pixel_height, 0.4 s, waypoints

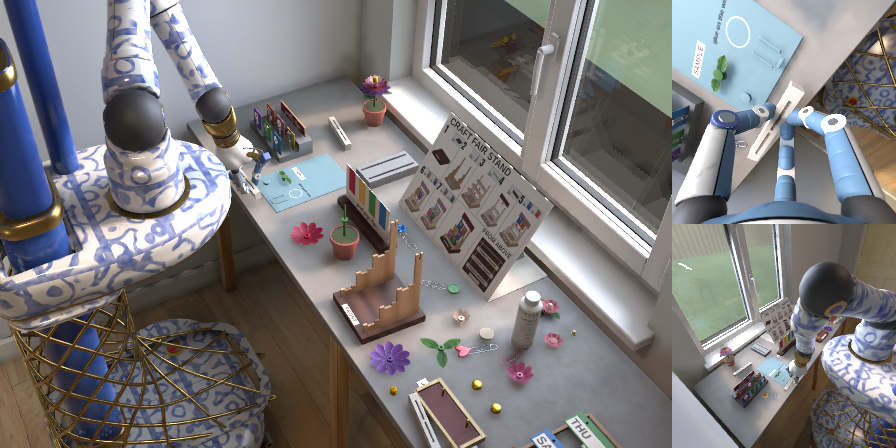R -204 1278 1493, 22 97 10, -83 24 -51, 8, tips 0 -18 146, 6 7 143, -5 8 143. Base. Camera 1320, 0 69 73, 100 0 0

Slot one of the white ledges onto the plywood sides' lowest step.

R248182073500551502497t500523488i484486487m517485485 B500500500
